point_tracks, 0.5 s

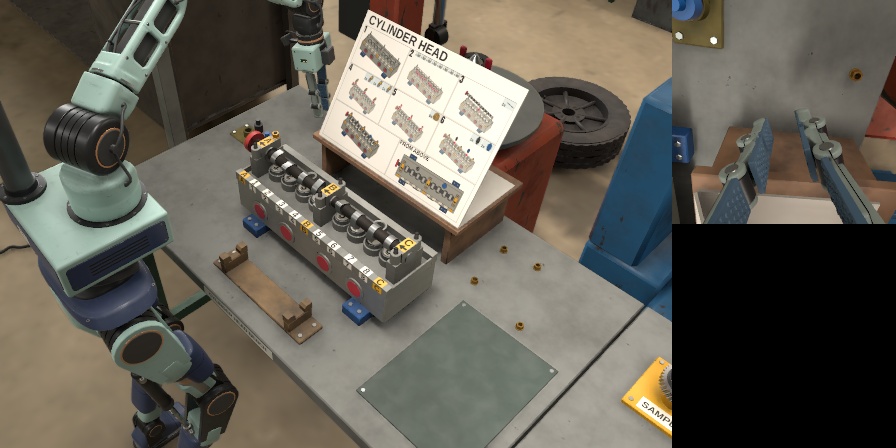R -37 -300 1684, 12 75 65, 41 -63 65, 26. Base. Camera 1120, 0 -70 -71
0: (313.5, 62.5, 1.606)
1: (316.5, 109.9, 1.669)
2: (324.2, 100.6, 1.699)
base: (0.000, 0.000, 0.000)

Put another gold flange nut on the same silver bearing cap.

0: (327.7, 72.4, 1.705)
1: (337.4, 114.7, 1.773)
2: (336.2, 104.7, 1.806)
